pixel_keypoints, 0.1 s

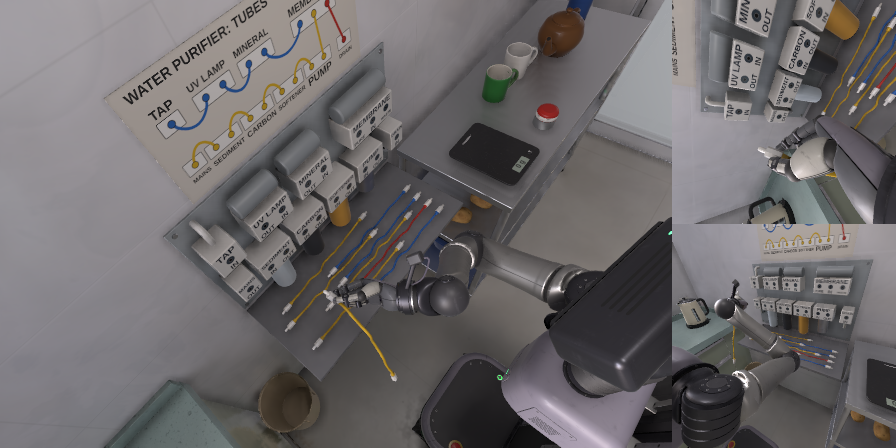R 2 138 696, -94 21 -27, -30 -13 94, 2, tips 12 31 104, 13 53 105, 6 38 53, -8 36 47. Base. Camera 1786, -15 -51 -85

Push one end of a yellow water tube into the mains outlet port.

R553604556498621574496620566t501509497i501491498m500500500r500500500 B500500500
